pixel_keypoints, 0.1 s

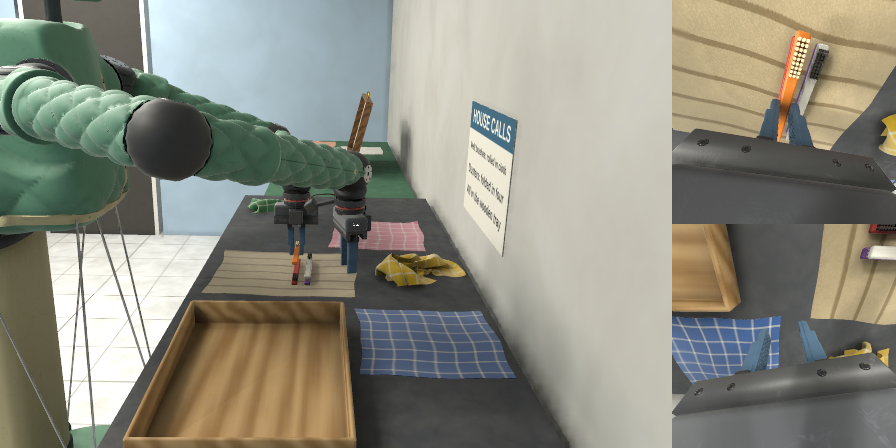R 28 88 1336, -2 96 29, -26 -29 92, 40. L -101 67 1552, -2 97 24, 100 1 1, 14. Base. Camera 1431, 2 -96 -29

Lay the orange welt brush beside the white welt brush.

R513480500 L460474501464542501454542501 B500500500
